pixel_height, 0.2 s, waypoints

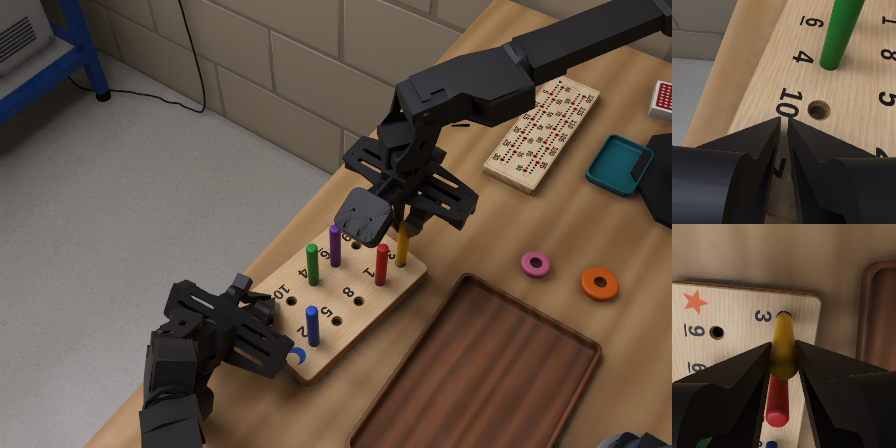R 76 672 480, 0 100 0, 81 0 -58, 13. L -91 741 417, 37 66 66, 86 4 -52, 4. Camera 771, -1 81 59, 100 1 0

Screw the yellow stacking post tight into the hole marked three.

R402228099500549500490 L265304030500500500501
